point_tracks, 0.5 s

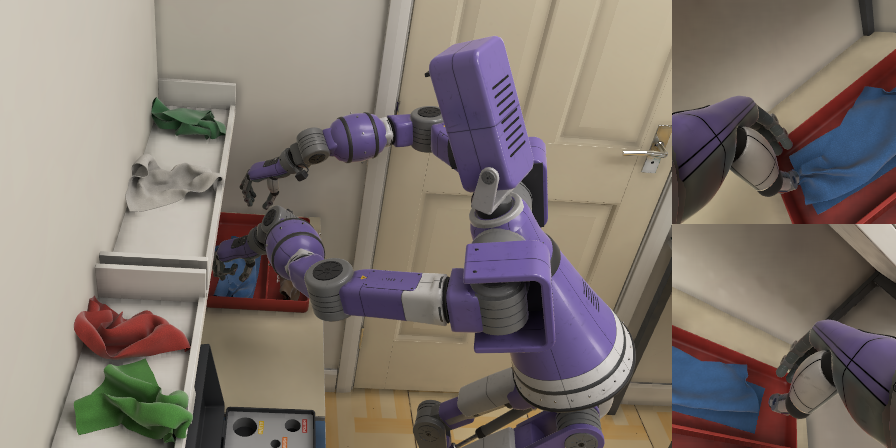R -196 -54 1991, -20 78 60, -96 -27 4, 23, tips 15 27 124, 21 65 125, 4 66 125, -13 66 122. L -243 121 1872, -13 76 63, 98 19 -4, 29, tips 15 -26 124, 23 -70 125, 6 -71 125, -10 -40 65. Base. Camera 1305, 9 -80 -59
0: (263.9, 162.3, 1.920)
1: (265.3, 203.9, 1.990)
2: (248.9, 199.3, 1.992)
3: (0.015, 0.027, 0.124)
4: (0.021, 0.065, 0.125)
5: (0.004, 0.066, 0.125)
6: (-0.013, 0.066, 0.122)
10: (234.7, 236.0, 1.795)
11: (242.6, 276.2, 1.871)
12: (222.2, 272.1, 1.872)
13: (0.015, -0.026, 0.124)
14: (0.023, -0.070, 0.125)
15: (0.006, -0.071, 0.125)
16: (-0.010, -0.040, 0.065)
base: (0.000, 0.000, 0.000)

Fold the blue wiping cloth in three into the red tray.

0: (263.9, 162.3, 1.920)
1: (265.3, 203.9, 1.990)
2: (249.0, 199.2, 1.992)
3: (0.015, 0.027, 0.125)
10: (232.4, 237.8, 1.801)
11: (240.1, 277.8, 1.876)
12: (220.4, 273.6, 1.879)
13: (0.015, -0.025, 0.124)
14: (0.023, -0.069, 0.126)
15: (0.006, -0.068, 0.125)
16: (-0.010, -0.040, 0.066)
